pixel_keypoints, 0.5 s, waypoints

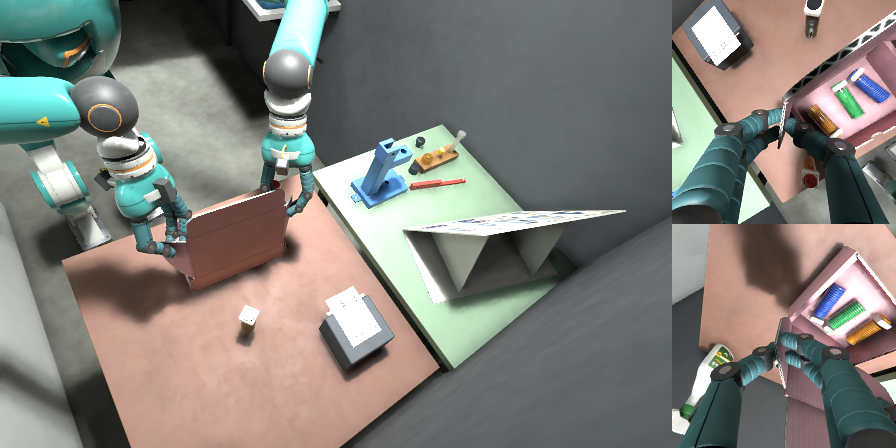R -265 35 611, 6 75 66, 29 -65 71, 0, tips 0 -9 145, 12 3 146, -12 7 146. L -89 -34 704, -7 81 58, -99 -10 2, 0, tips 0 8 145, 12 -6 146, -12 -7 147. Base. Camera 727, 23 -52 -82

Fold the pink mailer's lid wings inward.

R314423543335523524346515521t500518490i500488494m500486494 L436377516438470504449467511t500482491i500510495m500518491
